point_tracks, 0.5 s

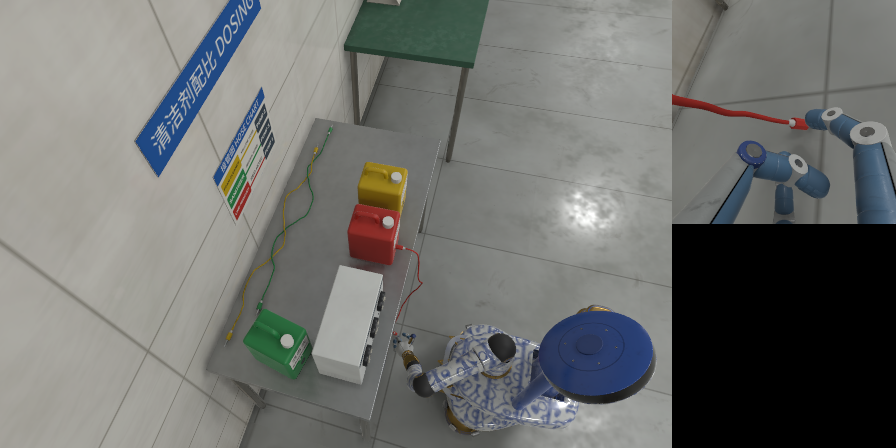R 322 582 2495, -19 -39 90, 57 70 43, 46, tips 0 29 102, 28 16 147, -28 16 147. Base. Camera 2559, -8 -52 -85
0: (404.4, 350.0, 2.387)
1: (393.8, 331.5, 2.481)
2: (400.4, 339.2, 2.509)
3: (0.000, 0.029, 0.102)
4: (0.028, 0.016, 0.147)
5: (-0.028, 0.016, 0.147)
base: (0.000, 0.000, 0.000)

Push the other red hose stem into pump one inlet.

0: (404.0, 352.5, 2.423)
1: (393.5, 334.2, 2.517)
2: (400.0, 341.7, 2.545)
